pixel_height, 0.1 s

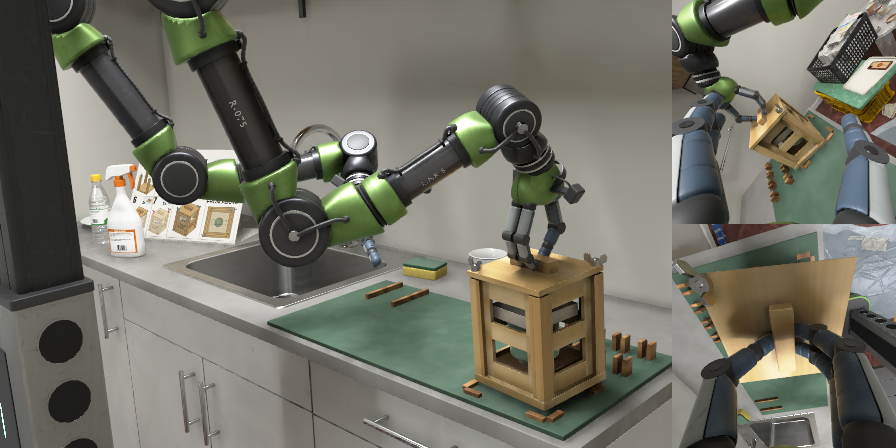R 291 332 1110, -3 100 2, -83 -2 -56, 16, tips 0 -16 144, 12 16 146, -12 16 146. L 89 295 1234, 42 14 -90, -56 82 -14, 126, tips 0 75 145, 12 -74 147, -12 -74 147. Base. Camera 559, -1 23 97, 100 5 0

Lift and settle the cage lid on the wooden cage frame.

R533252234500500500485t500525486i500478490m500477490 L396221264i500500500m500500500 B500500500
